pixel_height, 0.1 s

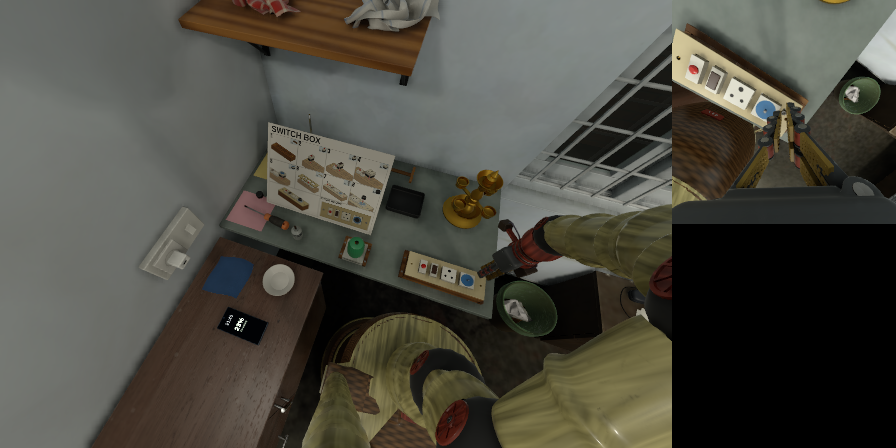R 446 744 214, -1 100 1, 97 0 26, 7. Base. Camera 852, 0 89 45, 100 0 0

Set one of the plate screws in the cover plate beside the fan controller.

R488282090499507499493 B500500500
